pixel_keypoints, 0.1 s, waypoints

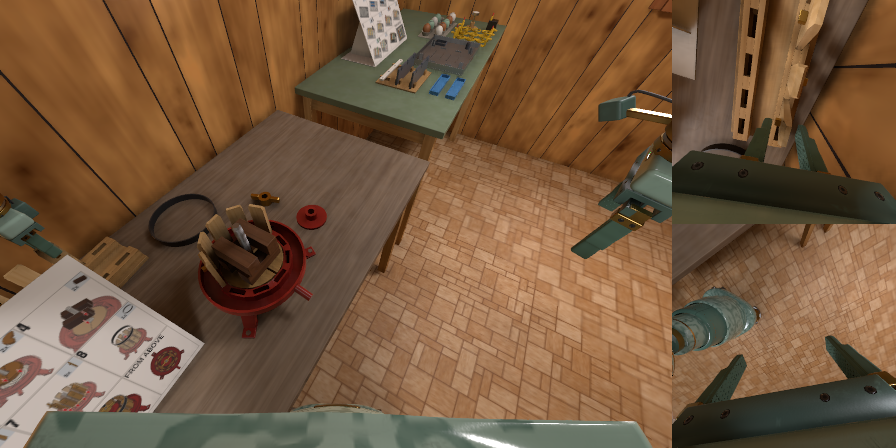R 376 -1 386, -1 60 80, 72 -55 42, 110. L -635 54 592, 0 60 80, -93 -29 22, 34. Base. Camera 630, 0 -61 -80

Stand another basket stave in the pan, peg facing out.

R847398499745538499773463500 L158483502209532495215537507 B500500500
